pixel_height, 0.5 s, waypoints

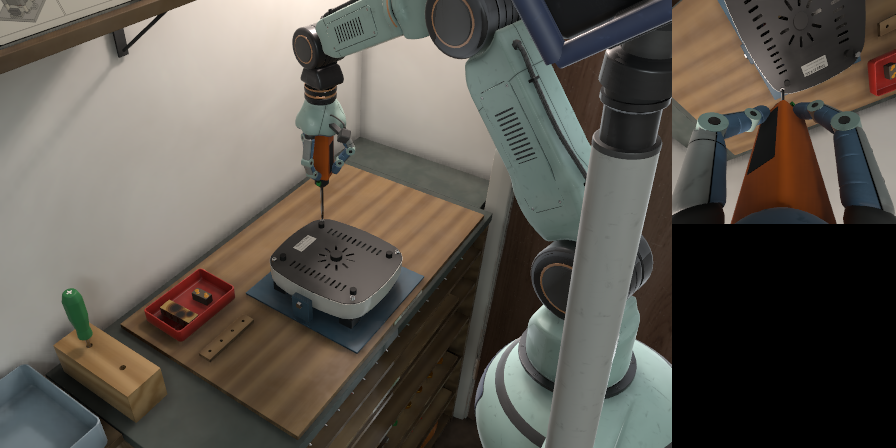R -31 664 1039, -1 100 -1, -100 -1 2, 37, tips 0 -26 145, 23 7 145, -21 20 146. Base. Camera 892, 0 61 79, 100 0 0

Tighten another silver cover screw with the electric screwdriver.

R321164234500500500485t501537477i455481460m542468460
